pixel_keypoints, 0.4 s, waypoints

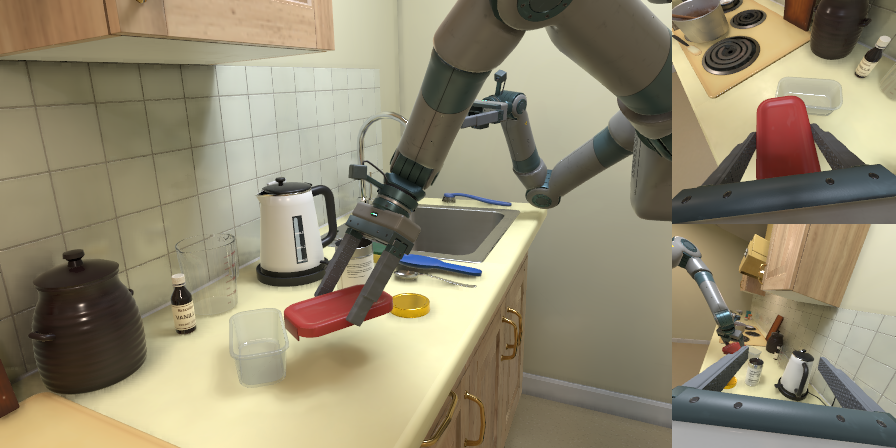R 265 -260 1204, -82 26 -50, -56 -29 77, 128. L 5 127 773, -49 87 -7, -48 -21 85, 97. Camera 1339, -6 -96 -26

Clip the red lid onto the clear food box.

R638332500628348500584337500 L522522458478591499476629502
